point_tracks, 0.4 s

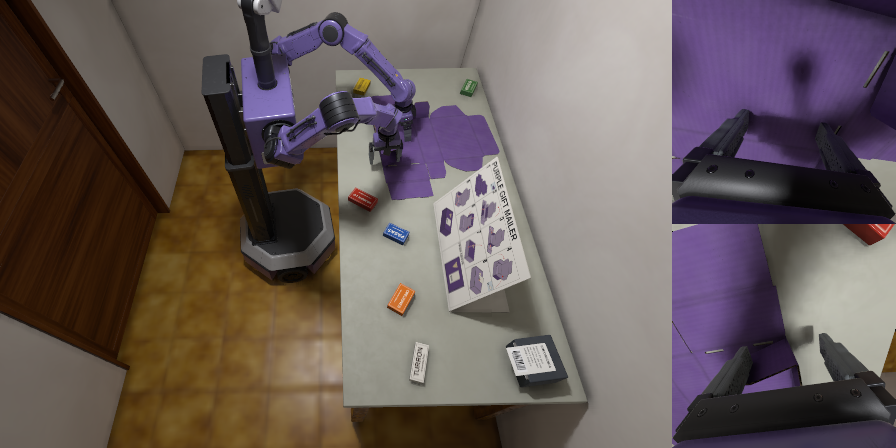R 190 -255 1506, 3 53 84, -99 10 -3, 94. L 294 -401 1642, 19 51 84, -12 -84 53, 94. Base. Camera 1193, -1 -53 -85
0: (386.0, 135.4, 1.405)
1: (398.0, 156.3, 1.508)
2: (369.1, 159.2, 1.504)
10: (403.0, 107.4, 1.541)
11: (401.3, 119.5, 1.672)
12: (407.0, 138.5, 1.611)
base: (0.000, 0.000, 0.000)

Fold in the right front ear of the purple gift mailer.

0: (385.5, 127.6, 1.424)
1: (391.3, 149.3, 1.528)
2: (373.4, 150.9, 1.524)
10: (402.7, 110.5, 1.554)
11: (400.8, 122.3, 1.685)
12: (406.5, 141.2, 1.625)
